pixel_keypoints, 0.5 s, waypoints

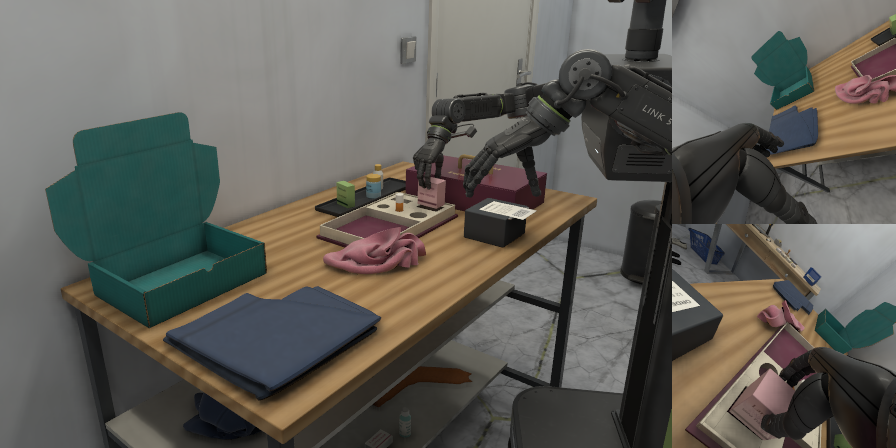R 254 -110 1564, 3 93 36, -66 29 -69, 34, tips 13 12 105, 20 59 106, 5 58 105, -8 36 47, -18 35 42. L 261 -54 912, 3 93 37, 98 5 -20, 81, tips 13 10 103, 18 -89 104, 3 -90 105, -11 -90 102, -24 -88 86. Base. Camera 1376, -3 -93 -36

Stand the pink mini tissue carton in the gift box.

R593373500596436496588442503t500520497i499490498m500490497r500499500l500500500 L671332500 B500500500
